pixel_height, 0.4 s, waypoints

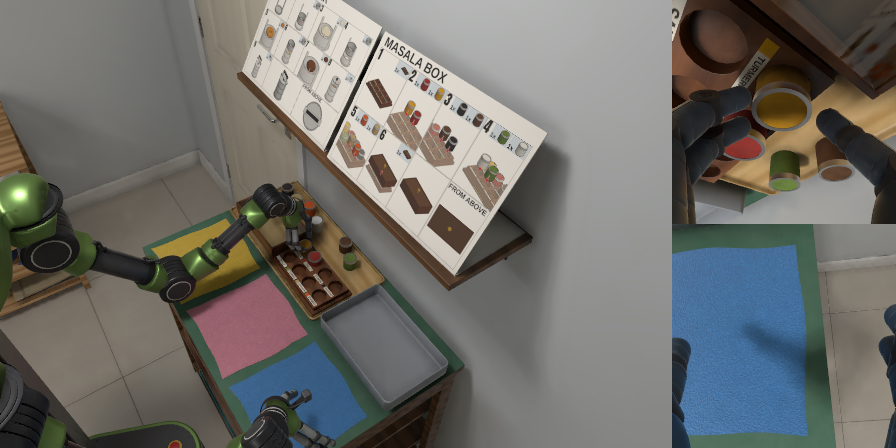R -65 1209 536, 48 82 31, 55 0 -84, 126, tips 0 -75 146, 12 74 147, -12 74 147. L -104 1272 1138, 25 96 -11, 41 0 91, 44, tips 0 31 145, 12 -30 147, -12 -30 147. Base. Camera 1343, 0 72 69, 100 0 0

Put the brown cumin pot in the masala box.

R309418133 L339232088499491501501t500500500i500501500m500501500
